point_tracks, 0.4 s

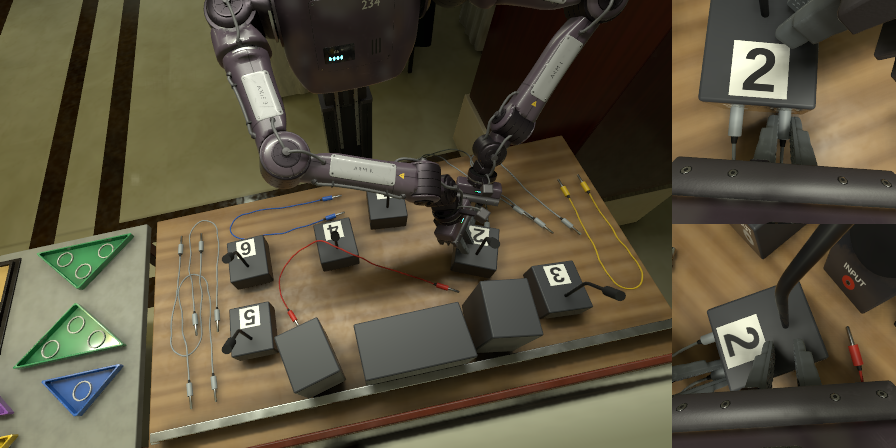R 332 53 955, 52 61 60, -50 79 -37, 20. L 363 -7 1030, -5 82 56, -96 -19 20, 12. Base. Camera 976, -9 -46 -88
0: (449.9, 214.7, 0.882)
1: (468.4, 237.6, 0.962)
2: (462.5, 250.4, 0.947)
10: (478.6, 181.8, 0.963)
11: (461.1, 219.4, 1.033)
12: (473.2, 221.6, 1.027)
base: (0.000, 0.000, 0.000)

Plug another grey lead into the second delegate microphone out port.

0: (452.4, 210.9, 0.864)
1: (470.3, 233.8, 0.946)
2: (464.4, 247.4, 0.931)
10: (480.2, 181.5, 0.963)
11: (464.8, 219.9, 1.031)
12: (472.3, 221.3, 1.027)
base: (0.000, 0.000, 0.001)
